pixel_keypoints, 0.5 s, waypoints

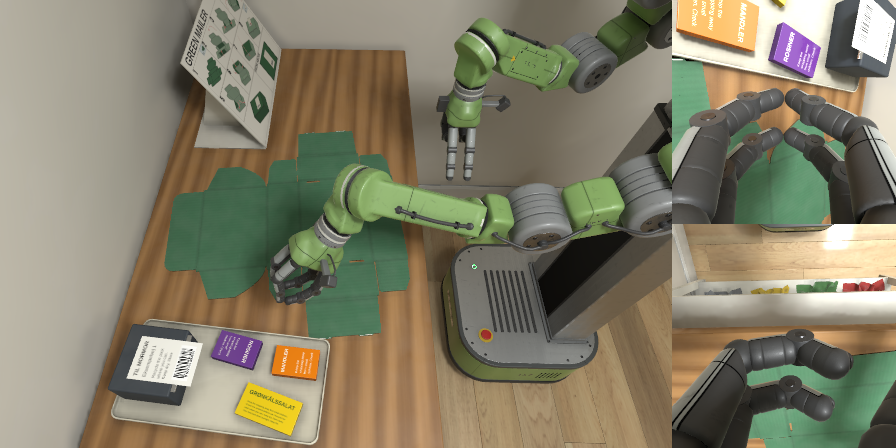R 260 -178 999, 0 55 83, -2 83 -55, 63, tips 18 25 95, 18 103 128, -18 103 128, -18 22 98. L -94 121 812, -54 68 50, -82 -30 -49, 0, tips 18 8 147, 18 -8 146, -18 -8 146, -18 8 146. Base. Camera 867, 0 -55 -83

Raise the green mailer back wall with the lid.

R626320500611364498615400502i500500499m500500499r500500500 L483533497446593503457595506t500500500i500500500m500500500r500500500 B500500500
